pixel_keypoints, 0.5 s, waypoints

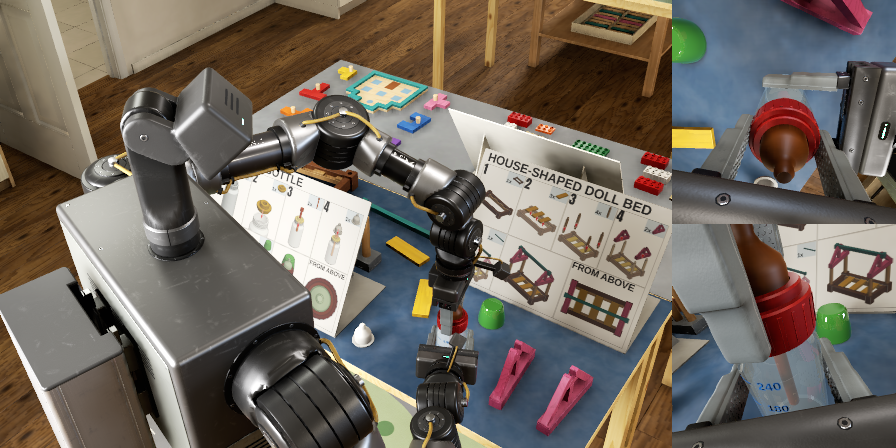R 229 219 1529, 23 -45 86, 97 9 -21, 59. L 223 179 1487, 6 79 62, -43 58 -70, 56. Base. Camera 1197, -6 -79 -61

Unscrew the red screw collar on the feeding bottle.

R608719500598661499630667501 L617568500620655501610620499 B500500500
